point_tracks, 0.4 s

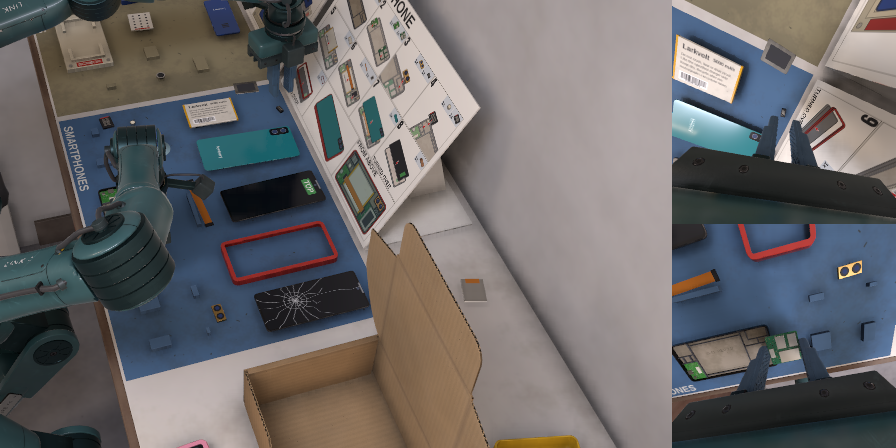R -276 42 1415, -7 67 74, 35 71 -61, 41. L -96 -241 1673, -8 66 74, 85 -34 39, 18. Base. Camera 1151, 8 -66 -75
0: (142.4, 194.8, 1.327)
1: (143.8, 236.3, 1.434)
2: (153.5, 266.4, 1.396)
10: (282.7, 29.3, 1.584)
11: (289.7, 82.1, 1.680)
12: (270.6, 88.2, 1.665)
base: (0.000, 0.000, 0.000)

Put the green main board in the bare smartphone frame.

0: (142.4, 194.6, 1.329)
1: (144.9, 236.9, 1.435)
2: (153.3, 264.3, 1.401)
10: (282.8, 29.4, 1.583)
11: (289.7, 82.1, 1.680)
12: (270.7, 88.3, 1.665)
